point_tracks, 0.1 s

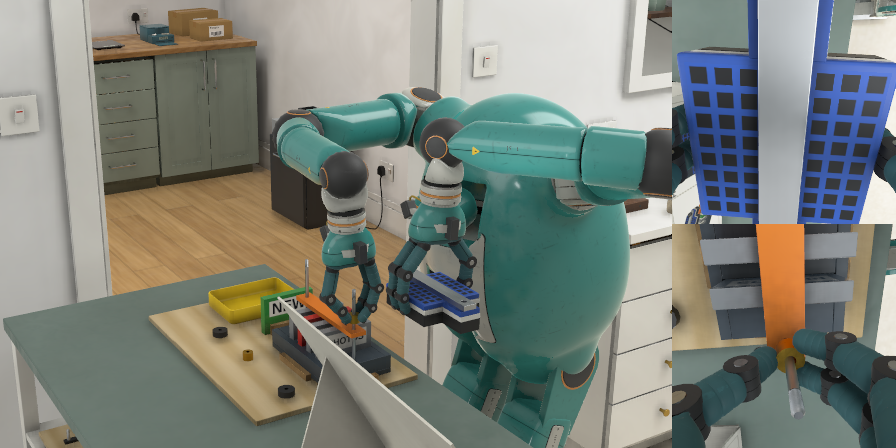R 26 143 1647, 6 93 35, 86 -23 46, 7, tips 0 -12 145, 12 14 146, -12 12 146. L 143 108 1525, -5 95 30, 87 -11 49, 95, tips 0 58 146, 12 -54 147, -12 -54 147. Base. Camera 797, 0 -95 -32
0: (347.1, 242.9, 1.604)
1: (343.9, 314.3, 1.640)
2: (358.4, 309.7, 1.653)
3: (0.000, -0.012, 0.145)
4: (0.012, 0.014, 0.146)
5: (-0.012, 0.012, 0.146)
10: (437.3, 218.5, 1.488)
11: (461.9, 289.8, 1.553)
12: (398.5, 300.8, 1.497)
13: (0.000, 0.058, 0.146)
14: (0.012, -0.054, 0.147)
15: (-0.012, -0.054, 0.147)
base: (0.000, 0.000, 0.000)

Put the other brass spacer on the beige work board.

0: (346.7, 220.4, 1.593)
1: (345.5, 292.2, 1.631)
2: (356.1, 289.0, 1.640)
3: (0.000, -0.003, 0.142)
4: (0.012, 0.007, 0.143)
5: (-0.012, 0.006, 0.145)
10: (437.6, 217.8, 1.488)
11: (458.2, 289.8, 1.549)
12: (402.9, 299.3, 1.500)
13: (0.000, 0.045, 0.147)
14: (0.012, -0.045, 0.147)
15: (-0.012, -0.044, 0.147)
